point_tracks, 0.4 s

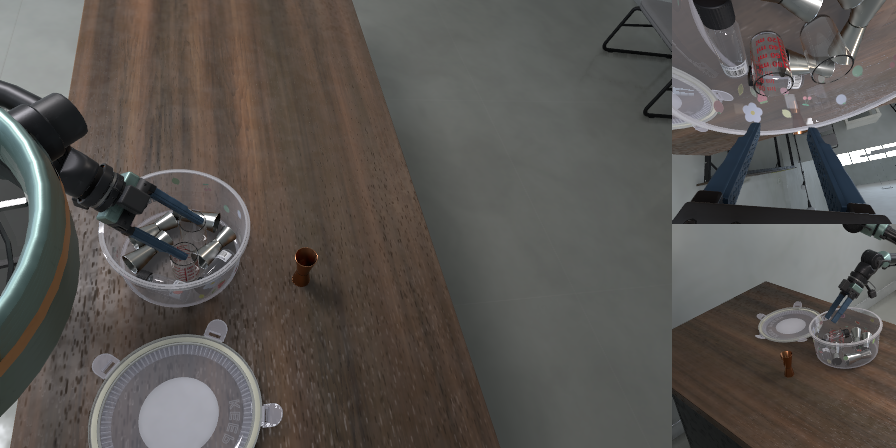R -248 21 825, 64 47 61, 30 -88 37, 55. Camera 1706, 17 -56 -81
0: (121.8, 199.4, 0.752)
1: (177.2, 255.7, 0.811)
2: (195.7, 215.6, 0.839)

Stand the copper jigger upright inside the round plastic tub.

0: (156.4, 190.6, 0.732)
1: (196.6, 245.0, 0.818)
2: (229.9, 215.9, 0.809)
